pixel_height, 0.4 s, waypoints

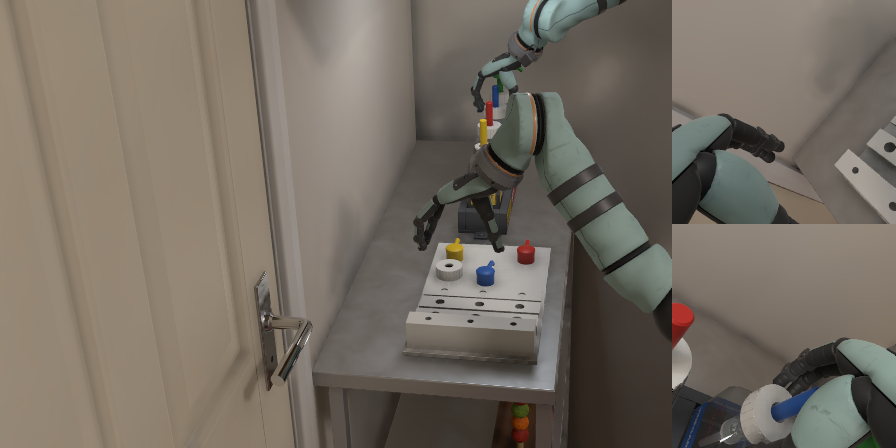R 251 677 1835, 1 100 0, -82 1 58, 48, tips 13 9 104, 20 69 105, 6 70 105. L 120 638 1225, 0 100 -1, 95 0 -31, 81, tips 13 10 103, 18 -89 104, 3 -89 105. Base. Camera 828, -3 44 90, 100 7 0

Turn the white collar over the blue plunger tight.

R495106152500415501501t500500500i500500500m500500500 L460242190500500500500 B500500500
